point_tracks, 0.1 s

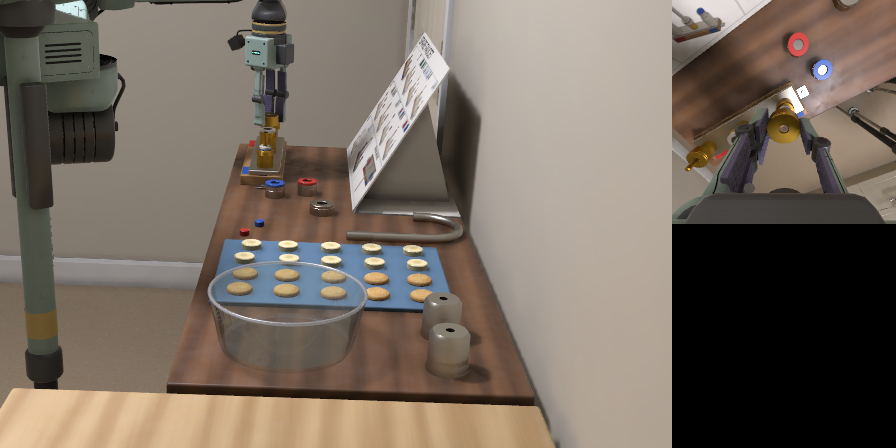R -130 -209 1874, -4 94 33, -49 27 -83, 39. Base. Camera 558, 5 -94 -33
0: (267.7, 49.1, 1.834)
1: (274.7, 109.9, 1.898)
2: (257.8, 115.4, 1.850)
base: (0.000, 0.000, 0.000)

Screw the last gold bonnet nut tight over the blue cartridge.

0: (267.1, 52.9, 1.836)
1: (272.2, 114.0, 1.896)
2: (258.1, 118.5, 1.855)
